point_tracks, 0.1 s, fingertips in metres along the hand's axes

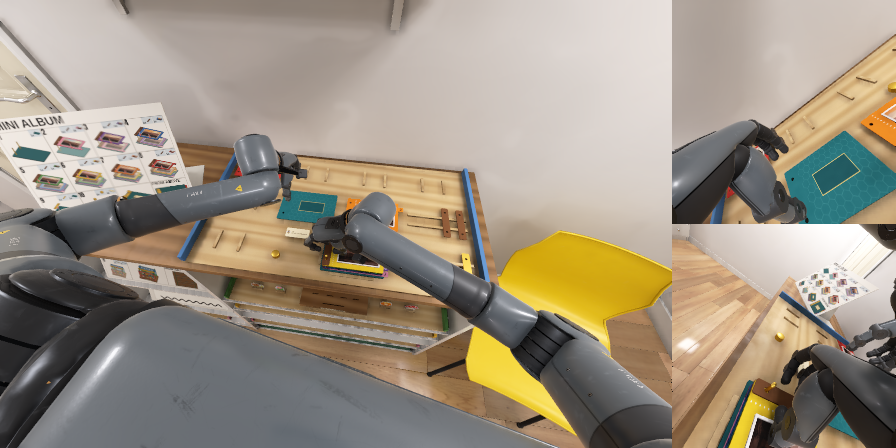R -24 70 688, 0 55 84, -95 -27 18, 17, tips 17 22 107, 26 68 109, 6 44 74, -13 40 66. L -126 -111 712, 0 55 83, -12 83 -55, 67, tips 17 -5 124, 27 -88 125, 6 -89 125, -16 -89 121. Base. Head 19 56. Camera 645, 0 -56 -83
0: (324.4, 224.8, 0.587)
1: (332.5, 250.7, 0.684)
2: (319.7, 246.8, 0.691)
3 thumb: (0.017, 0.022, 0.107)
4 index: (0.026, 0.068, 0.109)
5 middle: (0.006, 0.044, 0.074)
6 ring: (-0.013, 0.040, 0.066)
10: (282.8, 150.0, 0.612)
11: (286.8, 195.6, 0.689)
12: (293.6, 172.7, 0.736)
13 thumb: (0.017, -0.005, 0.124)
14 index: (0.027, -0.088, 0.125)
15 middle: (0.006, -0.089, 0.125)
16 ring: (-0.016, -0.089, 0.121)
base: (0.000, 0.000, 0.000)
head: (0.324, 0.980)

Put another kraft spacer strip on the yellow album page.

0: (324.9, 224.9, 0.586)
1: (333.1, 251.0, 0.683)
2: (319.7, 246.8, 0.690)
3 thumb: (0.018, 0.021, 0.108)
4 index: (0.026, 0.069, 0.109)
10: (282.9, 150.0, 0.612)
11: (286.8, 195.6, 0.688)
12: (293.6, 172.7, 0.736)
14 index: (0.028, -0.089, 0.125)
15 middle: (0.006, -0.088, 0.125)
16 ring: (-0.017, -0.089, 0.121)
head: (0.327, 0.979)
